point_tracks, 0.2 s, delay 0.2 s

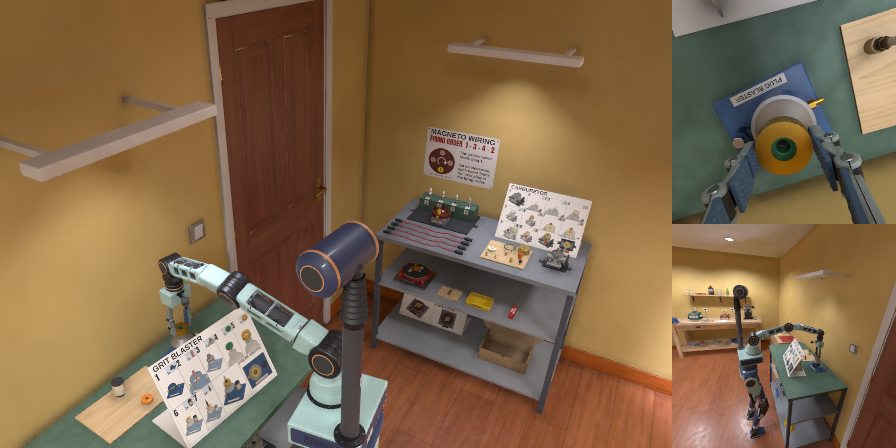R -588 384 2058, -3 86 50, -57 40 -72, 56. Base. Camera 2307, 1 -88 -48
0: (175.6, 299.3, 1.998)
1: (187.1, 319.3, 2.086)
2: (171.4, 330.0, 2.031)
base: (0.000, 0.000, 0.000)

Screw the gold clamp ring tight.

0: (175.2, 299.1, 1.998)
1: (187.9, 318.3, 2.090)
2: (169.2, 330.9, 2.024)
base: (0.000, 0.000, 0.001)
